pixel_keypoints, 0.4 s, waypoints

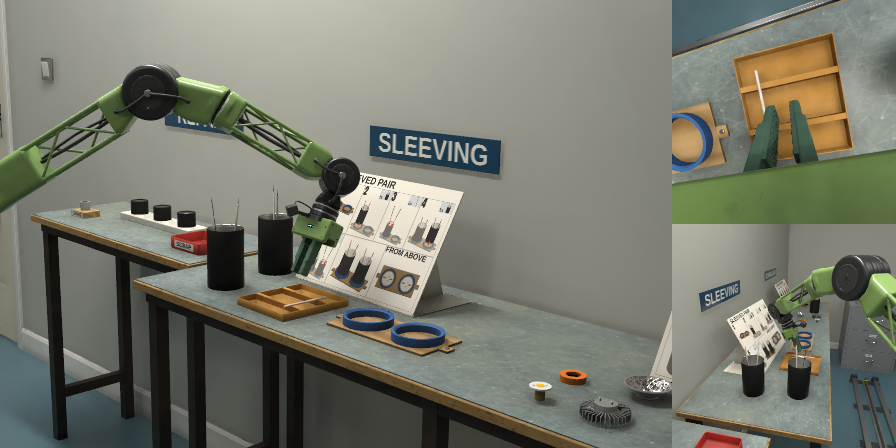R -86 116 2143, -39 91 -12, -68 -19 71, 16. Base. Camera 627, 1 -98 -21

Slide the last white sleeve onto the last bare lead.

R500531500479601492469595492 B500500500
